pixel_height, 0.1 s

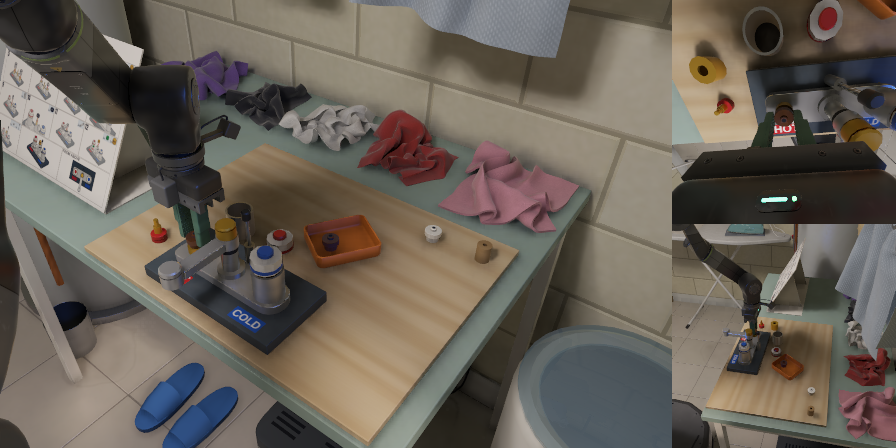R -212 536 667, 0 100 0, 79 0 -62, 27. Base. Camera 619, 0 61 79, 100 -1 0

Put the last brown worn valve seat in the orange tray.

R193213117500500500492 B500500500
